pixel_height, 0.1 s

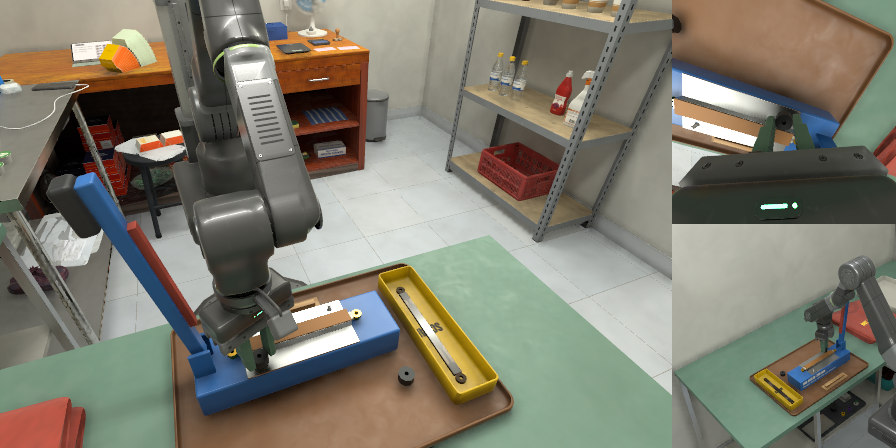R -115 478 335, 1 100 0, -70 1 -71, 25. Base. Camera 573, 0 59 80, 100 1 0

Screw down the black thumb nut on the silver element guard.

R258352095500520501494
